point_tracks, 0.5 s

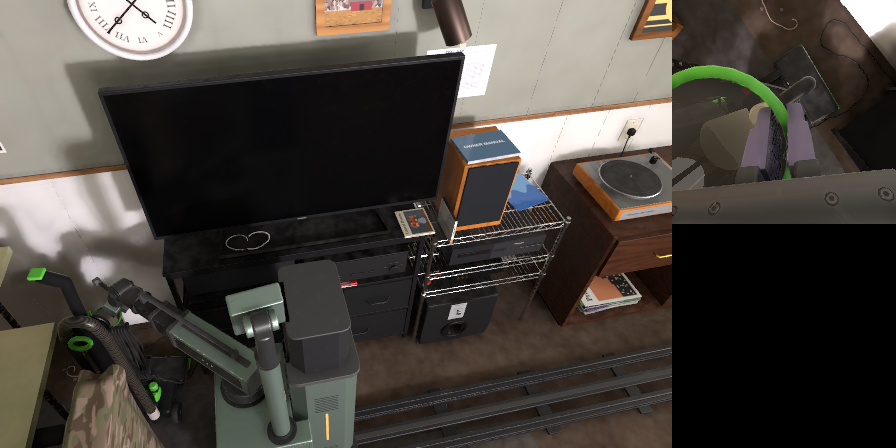R -831 319 1814, -48 50 73, 33 -67 67, 10. Base. Camera 2133, 0 -70 -71
0: (117.7, 295.8, 1.727)
1: (110.4, 311.4, 1.804)
2: (115.4, 305.2, 1.824)
base: (0.000, 0.000, 0.000)

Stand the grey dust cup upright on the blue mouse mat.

0: (112.5, 285.6, 1.684)
1: (105.9, 300.8, 1.765)
2: (109.4, 296.6, 1.778)
